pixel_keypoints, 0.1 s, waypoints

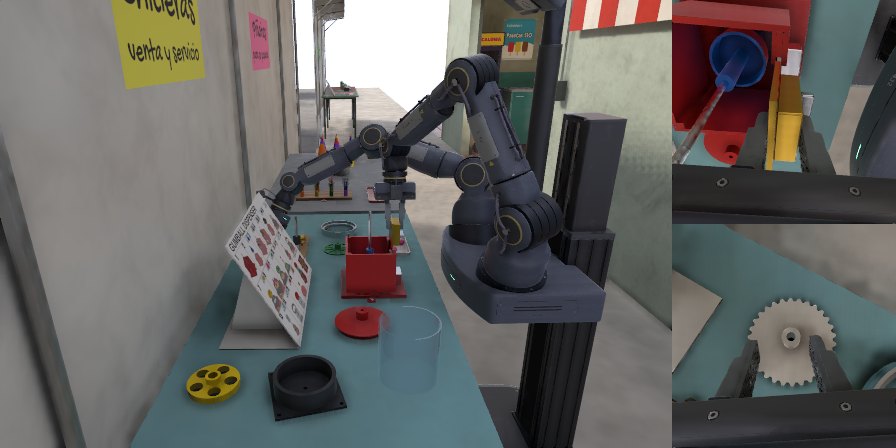R -248 63 1548, -44 90 -1, -56 -27 78, 45. L 168 2 1301, 2 99 15, 100 -1 -3, 25. Base. Camera 641, -2 -94 -34

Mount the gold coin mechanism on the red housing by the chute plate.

R442478500431530500422522500 L557439501561501501554502501 B500500500
